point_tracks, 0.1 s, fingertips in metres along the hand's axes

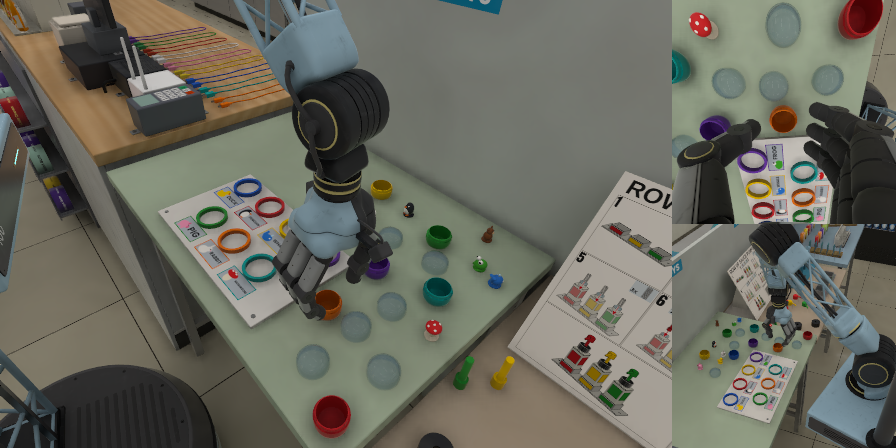R -8 91 616, -5 77 64, -83 33 -46, 62, tips 0 -44 176, 30 41 178, 0 41 178, -30 41 178. Base. Camera 548, 2 -76 -65
0: (333.7, 222.3, 0.540)
1: (351.4, 272.0, 0.635)
2: (307.4, 292.9, 0.597)
3 thumb: (0.000, -0.044, 0.176)
4 index: (0.030, 0.041, 0.178)
5 middle: (0.000, 0.041, 0.178)
6 ring: (-0.030, 0.041, 0.178)
base: (0.000, 0.000, 0.000)

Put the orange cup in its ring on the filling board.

0: (332.9, 227.7, 0.547)
1: (351.1, 276.1, 0.641)
2: (307.7, 297.2, 0.604)
